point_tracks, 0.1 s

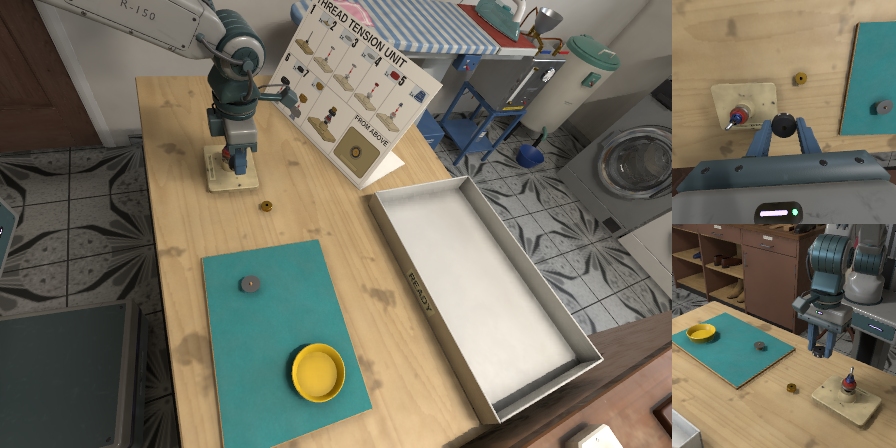R -192 -124 621, -23 54 81, 35 82 -45, 35. Camera 598, 23 -55 -81
0: (234.9, 108.0, 0.524)
1: (233.8, 149.3, 0.634)
2: (239.7, 169.8, 0.609)

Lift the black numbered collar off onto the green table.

0: (240.1, 140.8, 0.541)
1: (238.5, 176.7, 0.649)
2: (243.8, 195.6, 0.627)
